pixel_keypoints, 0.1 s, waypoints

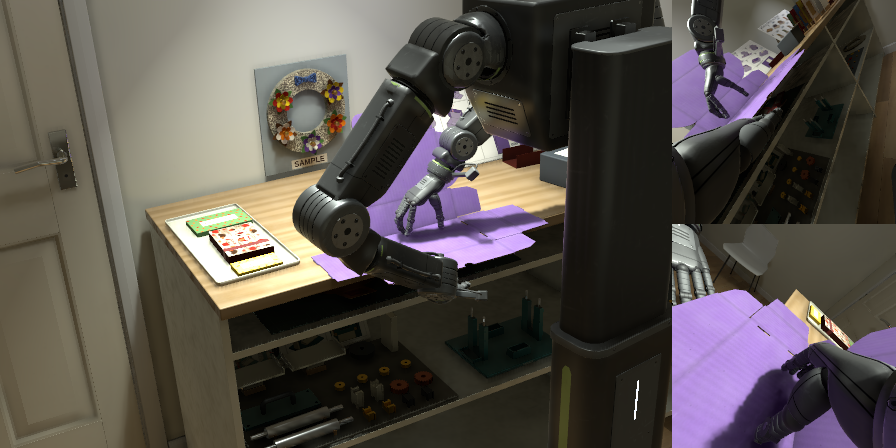R 194 7 1787, 7 92 40, -94 20 -29, 73, tips 13 -5 104, 17 80 107, 3 83 105, -11 84 102, -23 86 87. L 226 180 1599, 10 80 59, -15 60 -79, 24, tips 47 -87 63, 23 -122 80, 4 -124 91, -15 -121 82, -34 -105 70. Base. Camera 1597, -7 -92 -40

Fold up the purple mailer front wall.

R583437504603506503565518504t500500500i500504498m500500500r500500500l500497502 L610564500611645499612619502t500499499i500501500m500496495r500500500l500500500 B500500500
